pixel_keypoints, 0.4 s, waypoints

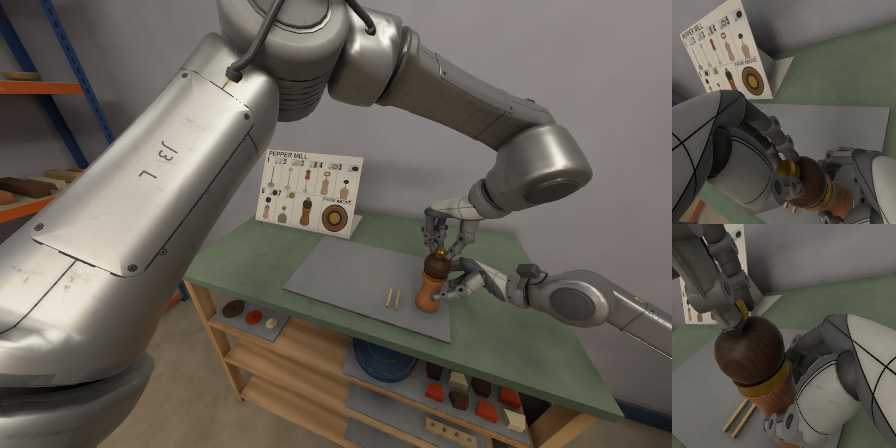R 231 148 530, -80 46 38, 13 -50 86, 37, tips 14 23 134, 26 76 135, 8 77 135, -11 46 60. L 228 56 477, 0 87 49, 42 45 -79, 14, tips 16 -36 134, 26 -65 135, 6 -66 135, -11 -45 62. Base. Head 17 30. Camera 462, 0 -87 -50

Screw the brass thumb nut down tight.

R648565505598604517593585492t497532490i497483495m499485495r500500500 L620460499607542509604533491t503470487i497515494m500515493r500499498 B500500500
